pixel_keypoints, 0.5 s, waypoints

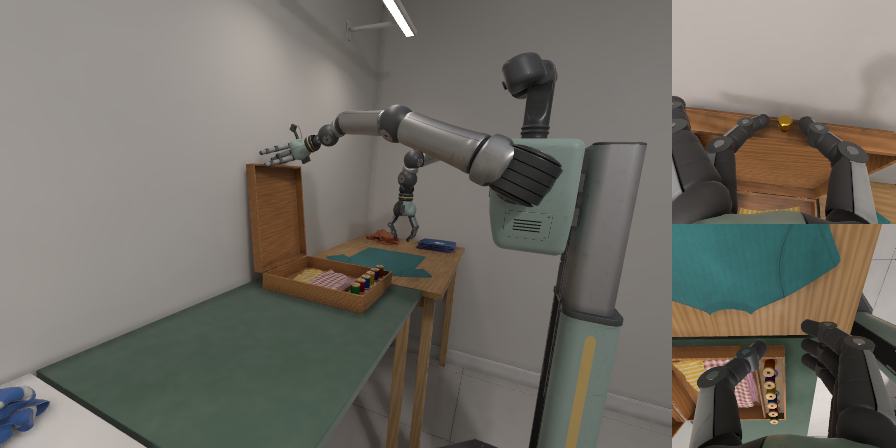R 274 49 1348, -5 99 16, 92 11 -38, 40, tips 0 -29 145, 23 28 147, 0 28 146, -23 28 147. L -226 -242 1260, -86 31 41, 39 -13 91, 33, tips 0 26 145, 23 -103 129, 0 -25 147, -23 -103 129. Base. Camera 437, 5 -99 -16

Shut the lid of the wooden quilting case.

R567473500557515501574518498t500500500i500500500m500500500r500499500 L466386500444405493438405507t500489500i500500500m500510500r500500500 B500500500
